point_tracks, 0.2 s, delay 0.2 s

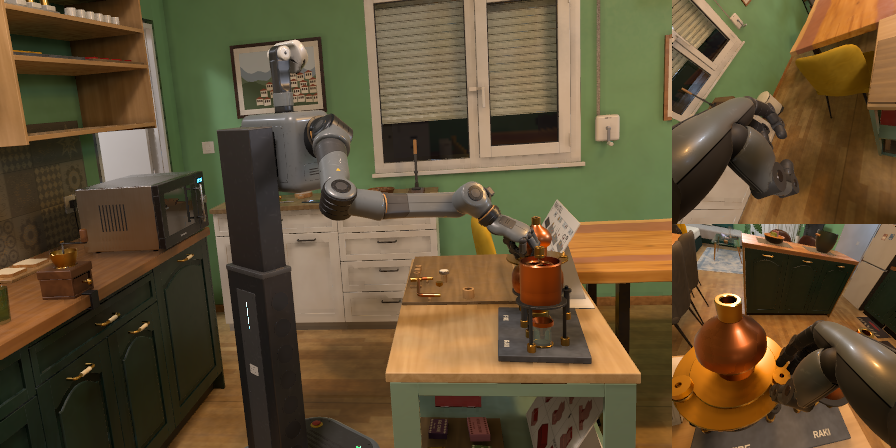R 510 83 1701, 35 80 48, 74 8 -67, 25, tips 17 27 123, 25 69 125, 6 67 124, -13 41 58. L -19 -223 2626, 8 98 20, -81 18 -56, 17, tips 17 -23 108, 26 -69 109, 6 -44 75, -13 -40 67. Base. Camera 1464, -8 -98 -20
0: (513.6, 217.8, 1.643)
1: (515.4, 252.7, 1.716)
2: (530.8, 254.4, 1.686)
3: (0.017, 0.027, 0.123)
4: (0.025, 0.069, 0.125)
5: (0.006, 0.067, 0.124)
6: (-0.013, 0.041, 0.058)
10: (328.1, 141.1, 2.603)
11: (326.9, 170.4, 2.616)
12: (334.0, 169.2, 2.637)
13: (0.017, -0.023, 0.108)
14: (0.026, -0.069, 0.109)
15: (0.006, -0.044, 0.075)
16: (-0.013, -0.040, 0.067)
base: (0.000, 0.000, 0.000)

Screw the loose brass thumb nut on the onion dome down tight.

0: (525.7, 218.2, 1.630)
1: (515.1, 254.1, 1.704)
2: (532.8, 253.6, 1.695)
3: (0.016, 0.026, 0.123)
4: (0.025, 0.068, 0.125)
5: (0.006, 0.068, 0.125)
6: (-0.013, 0.040, 0.063)
10: (328.4, 141.1, 2.603)
11: (327.1, 170.4, 2.617)
12: (334.3, 169.3, 2.637)
16: (-0.013, -0.040, 0.066)
